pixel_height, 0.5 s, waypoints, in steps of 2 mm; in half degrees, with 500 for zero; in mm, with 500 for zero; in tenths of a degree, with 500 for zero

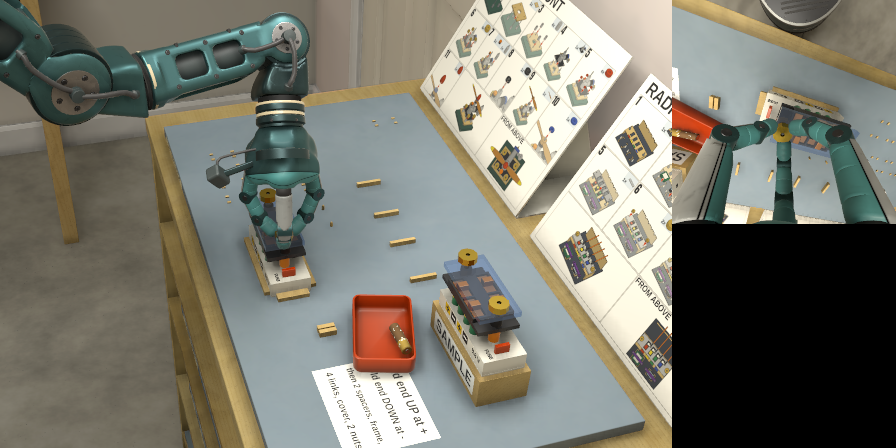R -53 800 1036, 0 100 0, -9 0 100, 17, tips 0 -17 152, 13 8 150, -15 9 151. Base. Camera 1737, 1 61 80, 100 -2 0

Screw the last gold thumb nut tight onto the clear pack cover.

R282230468499528501486t500517491i483490489m520488487 B500500500
